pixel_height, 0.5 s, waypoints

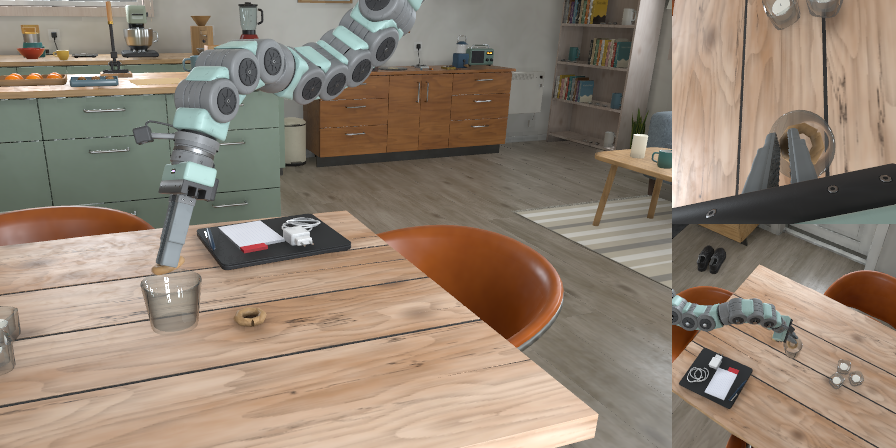R -251 354 848, -21 89 -41, -54 25 81, 13. Base. Camera 471, 0 33 94, 100 -1 0

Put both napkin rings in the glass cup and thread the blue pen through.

R172295055499500501495 B500500500
